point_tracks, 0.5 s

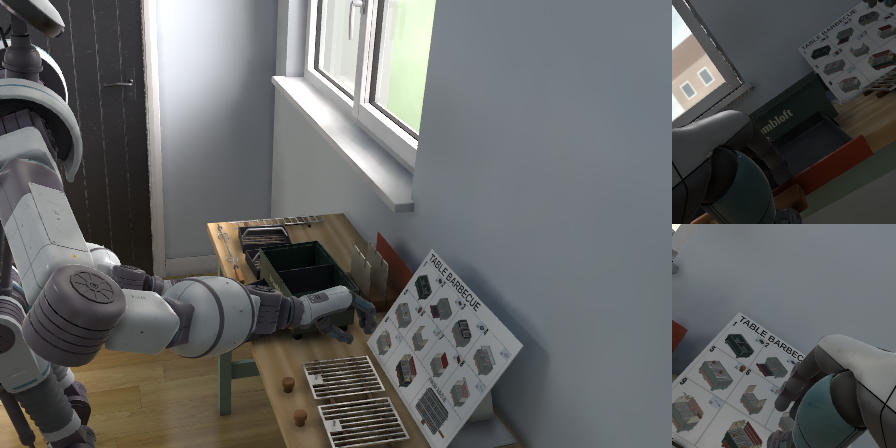R 42 234 1537, 51 66 55, 78 -63 2, 24, tips 22 36 153, 30 80 155, 6 81 155. L -319 245 1834, 44 70 57, -82 57 -7, 27, tips 22 -34 153, 30 -81 154, 6 -82 154. Base. Camera 1053, 7 -90 -43
0: (325.8, 296.7, 1.470)
1: (346.3, 335.5, 1.536)
2: (361.9, 322.9, 1.537)
3: (0.022, 0.036, 0.153)
4: (0.030, 0.080, 0.155)
5: (0.006, 0.081, 0.155)
10: (188.6, 286.8, 1.766)
11: (206.6, 321.4, 1.832)
12: (221.5, 310.9, 1.836)
13: (0.022, -0.034, 0.153)
14: (0.030, -0.081, 0.154)
15: (0.006, -0.082, 0.154)
base: (0.000, 0.000, 0.000)

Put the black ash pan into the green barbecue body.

0: (325.7, 296.6, 1.470)
1: (346.2, 335.4, 1.536)
2: (361.8, 322.8, 1.537)
5: (0.005, 0.080, 0.155)
10: (204.4, 270.9, 1.763)
11: (216.9, 307.9, 1.826)
12: (228.1, 302.0, 1.832)
13: (0.024, -0.065, 0.143)
14: (0.029, -0.060, 0.147)
15: (0.006, -0.071, 0.150)
